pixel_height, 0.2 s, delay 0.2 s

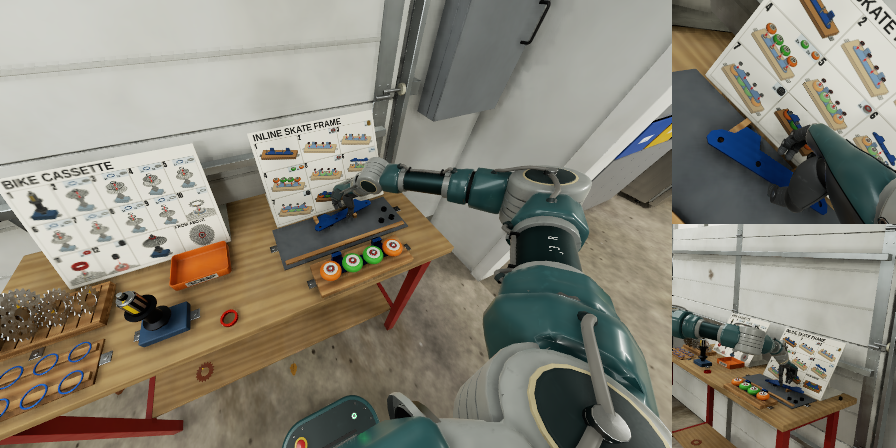R 24 535 546, 0 100 0, -58 0 82, 43, tips 15 18 124, 24 76 125, 7 76 125, -10 40 66, -22 39 60. Base. Head -23 48. Camera 575, 0 74 67, 100 0 0

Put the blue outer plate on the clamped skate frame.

R342212027500500500499t500500500i500500500m500500500r499500500l501499500 B500500500 E501500
